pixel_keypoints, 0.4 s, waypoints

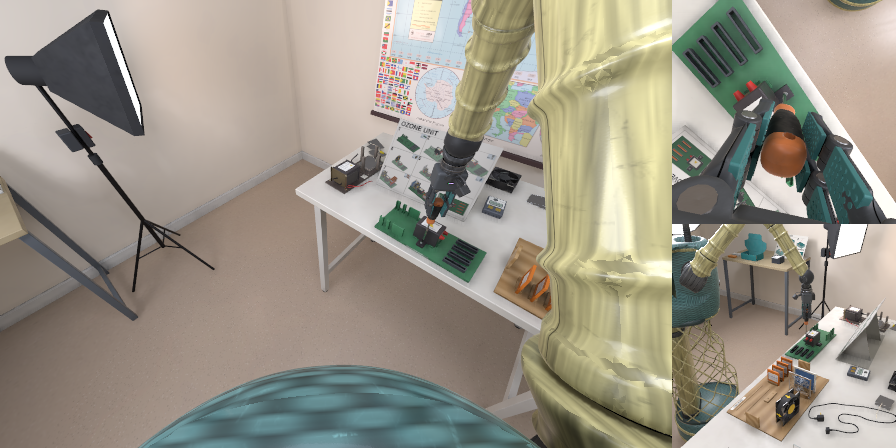R 313 -53 786, 0 67 74, -100 -5 5, 31. Camera 730, 0 -70 -72

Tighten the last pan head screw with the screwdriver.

R612426498603469509594476487
